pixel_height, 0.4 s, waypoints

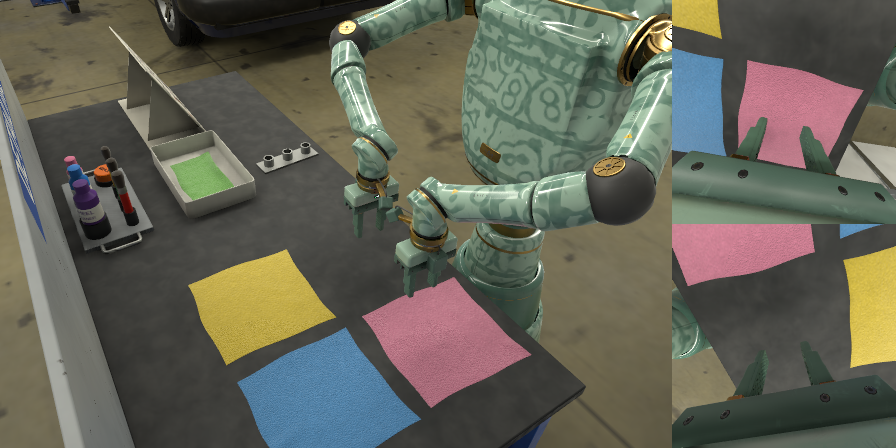R 78 761 880, -1 100 -1, -88 -1 -47, 46. L 174 761 706, 1 100 0, 88 -1 48, 46. Base. Camera 885, 0 65 76, 100 0 0

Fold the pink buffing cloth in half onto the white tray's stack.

R368227123499500501500 L420284124500500500500 B489571498
